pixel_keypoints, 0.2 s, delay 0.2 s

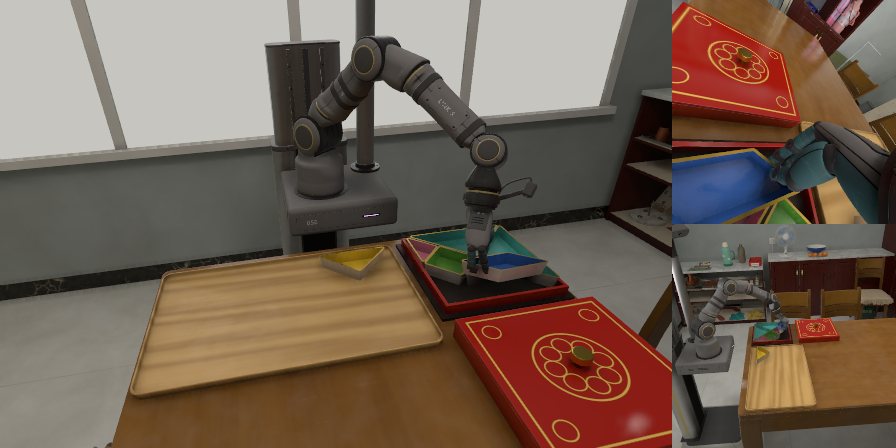R 279 82 794, 20 81 56, -50 57 -65, 0, tips 13 32 104, 23 42 105, 4 43 105. Base. Camera 1324, -4 -88 -48

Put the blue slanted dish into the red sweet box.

R649493479646558494642569496t504530484i493488494m500489493 B500500500
